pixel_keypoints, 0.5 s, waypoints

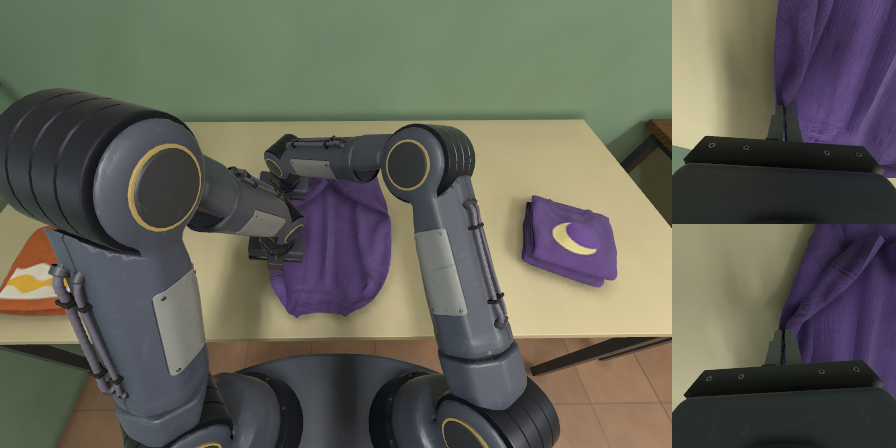R -145 -56 802, -20 36 91, 98 7 19, 3. L -142 92 705, -20 45 87, 98 9 18, 2. Base. Head 0 54. Camera 679, 0 -58 -81

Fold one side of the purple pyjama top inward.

R467432496451463488462465494 L461524496453555492447554491 B500500500
